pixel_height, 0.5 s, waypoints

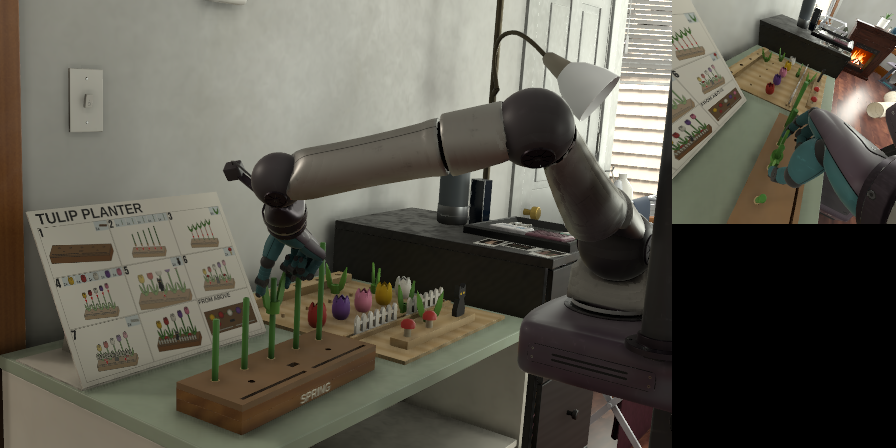R -82 324 1244, -30 93 20, 57 0 82, 33, tips 15 13 125, 15 77 125, 6 45 63, -10 43 56, -22 41 51. Base. Camera 495, 1 17 98, 100 -5 0

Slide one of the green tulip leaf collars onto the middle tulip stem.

R273328097500501499485t501513499i501488498m500500500r500500500l500500500 B500500500
